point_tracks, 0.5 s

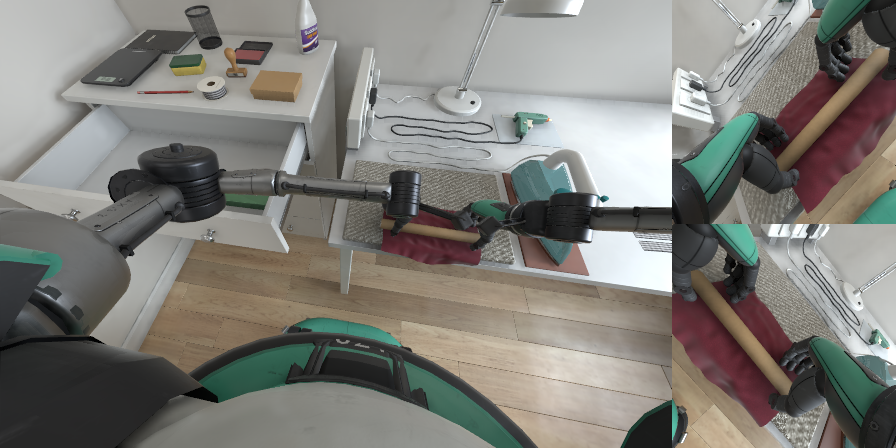R 323 27 548, 3 60 80, -12 -79 60, 46, tips 15 16 125, 21 77 125, 4 77 125, -13 78 122, -27 80 109. L 157 -2 566, -5 58 81, -43 72 -54, 46, tips 15 -16 124, 21 -77 125, 4 -77 125, -12 -77 122, -27 -80 109. Base. Camera 534, -2 -49 -87
0: (493.6, 200.8, 0.452)
1: (473.8, 245.6, 0.528)
2: (461.1, 223.4, 0.567)
3: (0.015, 0.016, 0.125)
4: (0.021, 0.077, 0.125)
5: (0.004, 0.077, 0.125)
6: (-0.013, 0.078, 0.122)
7: (-0.027, 0.080, 0.109)
10: (412.5, 188.7, 0.469)
11: (393.1, 231.8, 0.548)
12: (400.5, 213.1, 0.584)
13: (0.015, -0.016, 0.124)
14: (0.021, -0.077, 0.125)
15: (0.004, -0.077, 0.125)
16: (-0.012, -0.077, 0.122)
17: (-0.027, -0.080, 0.109)
base: (0.000, 0.000, 0.000)

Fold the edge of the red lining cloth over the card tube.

0: (493.2, 201.9, 0.454)
1: (473.5, 246.2, 0.531)
2: (461.0, 224.1, 0.570)
7: (-0.027, 0.079, 0.109)
10: (412.0, 190.6, 0.473)
11: (392.8, 233.2, 0.552)
12: (400.2, 214.3, 0.588)
14: (0.021, -0.078, 0.126)
15: (0.005, -0.078, 0.125)
16: (-0.012, -0.078, 0.122)
